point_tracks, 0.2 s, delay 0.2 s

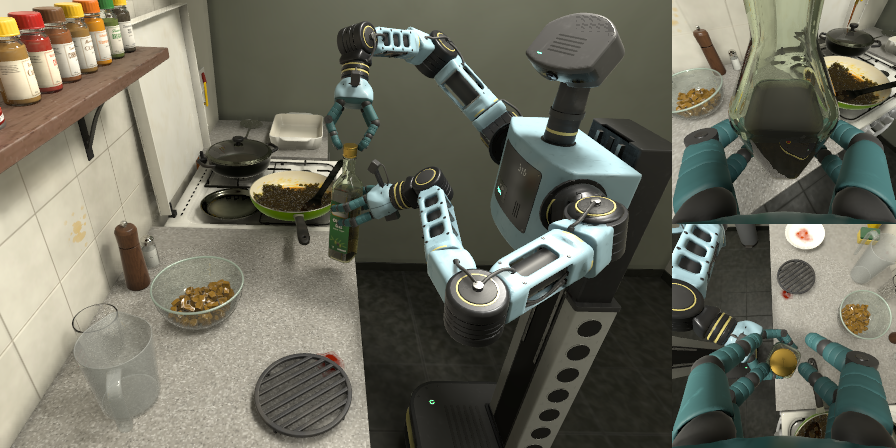R 31 -174 950, -7 100 -2, -100 -7 -1, 44, tips 19 -30 131, 19 30 131, -19 24 130, -19 -24 130. L 25 -36 1042, -78 17 60, 48 -44 76, 54, tips 19 35 130, 19 -35 131, -19 -35 131, -19 35 131. Camera 713, 4 -85 -53
0: (353.2, 86.1, 0.953)
1: (364.3, 142.8, 0.950)
2: (334.5, 140.7, 0.950)
3: (0.019, -0.030, 0.131)
4: (0.019, 0.030, 0.131)
5: (-0.019, 0.024, 0.130)
6: (-0.019, -0.024, 0.130)
10: (389.6, 197.3, 0.970)
11: (352.9, 201.5, 1.070)
12: (338.2, 214.5, 1.014)
13: (0.019, 0.035, 0.130)
14: (0.019, -0.035, 0.131)
15: (-0.019, -0.035, 0.131)
16: (-0.019, 0.035, 0.131)

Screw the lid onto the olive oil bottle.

0: (352.4, 87.6, 0.900)
1: (363.5, 143.3, 0.968)
2: (336.8, 146.6, 0.944)
5: (-0.019, 0.030, 0.131)
6: (-0.019, -0.029, 0.131)
10: (390.4, 197.0, 0.968)
11: (352.2, 202.3, 1.063)
12: (340.5, 212.8, 1.018)
13: (0.019, 0.002, 0.120)
14: (0.019, 0.015, 0.106)
15: (-0.019, 0.015, 0.106)
16: (-0.019, -0.014, 0.108)
